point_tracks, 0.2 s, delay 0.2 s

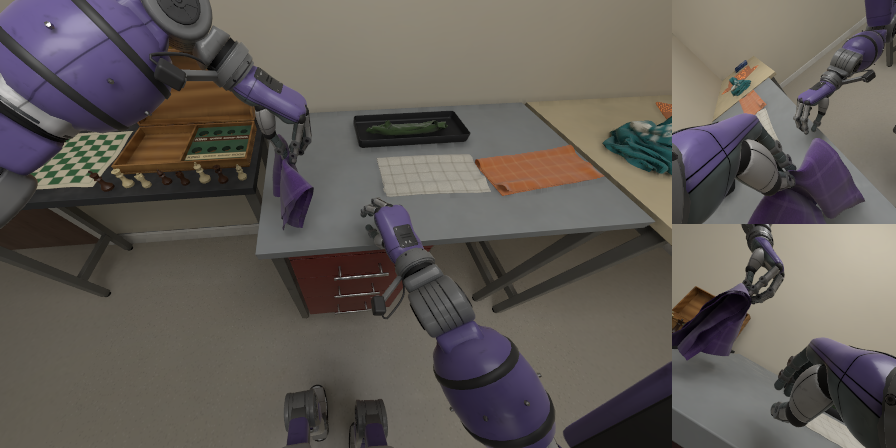R 73 -6 492, -26 -13 96, -13 -98 -17, 16, tips 15 32 125, 24 63 126, 6 62 125, -10 40 66. L -85 -129 418, 0 58 82, -100 1 -1, 0, tips 15 -38 125, 23 -51 126, 5 -51 126, -13 -47 122. Base. Head -5 55. Camera 1260, 0 -57 -82
0: (396.9, 228.8, 0.377)
1: (369.0, 228.0, 0.495)
2: (367.4, 212.0, 0.489)
3: (0.015, 0.032, 0.125)
4: (0.024, 0.063, 0.126)
5: (0.006, 0.062, 0.125)
6: (-0.010, 0.040, 0.066)
10: (276.0, 84.1, 0.320)
11: (284.3, 153.7, 0.418)
12: (295.0, 153.6, 0.418)
13: (0.015, -0.038, 0.125)
14: (0.023, -0.051, 0.126)
15: (0.005, -0.051, 0.126)
16: (-0.013, -0.047, 0.122)
base: (0.000, 0.000, 0.000)
head: (-0.086, 0.958)

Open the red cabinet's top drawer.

0: (397.0, 228.9, 0.377)
1: (369.1, 228.1, 0.495)
2: (367.4, 212.2, 0.489)
10: (275.8, 83.9, 0.320)
11: (284.1, 153.6, 0.418)
12: (294.9, 153.5, 0.418)
13: (0.019, -0.071, 0.109)
14: (0.018, -0.030, 0.115)
15: (0.005, -0.040, 0.120)
base: (-0.100, 0.024, 0.000)
